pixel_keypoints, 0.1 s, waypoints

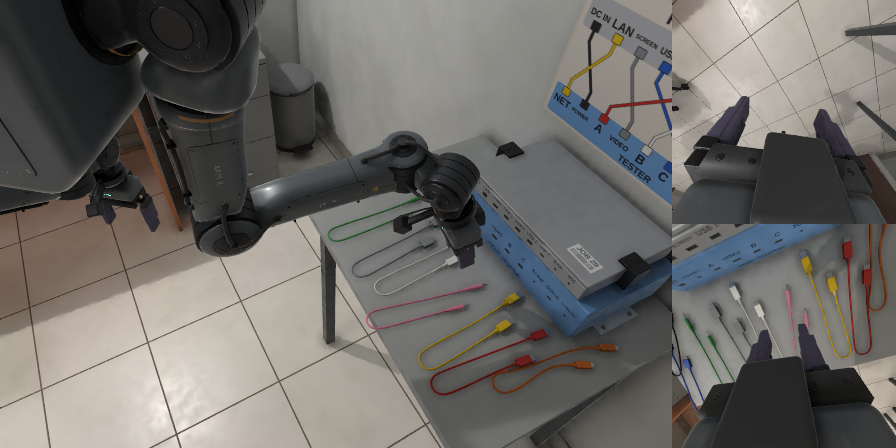R 229 49 855, 28 54 79, 29 74 -60, 40. L -450 -8 1021, -1 64 77, 98 15 -12, 94. Base. Camera 1604, 1 -64 -77

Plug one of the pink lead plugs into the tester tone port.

R623500515624540505632564520 L277435500 B500500500
